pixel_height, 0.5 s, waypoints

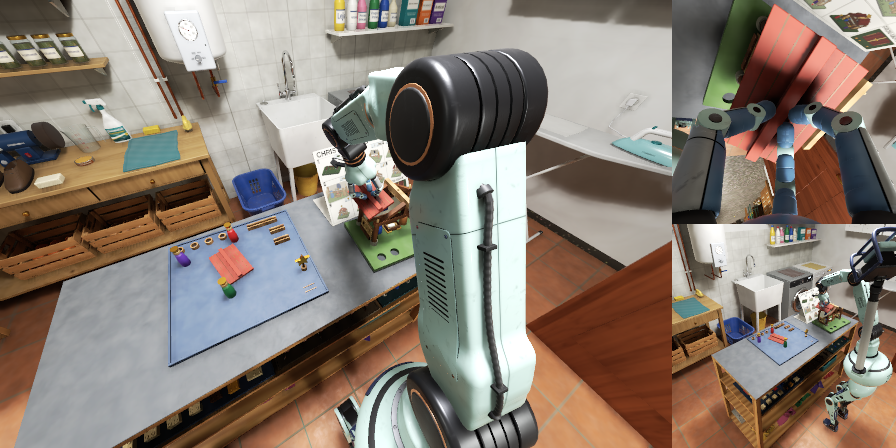R 107 456 568, 36 91 19, 83 -41 38, 13, tips 0 -18 146, 10 8 144, -10 8 144. Base. Camera 684, 0 73 69, 100 0 0

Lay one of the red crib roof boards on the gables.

R383190217502501495487t500507497i498495498m502497498 B500500500
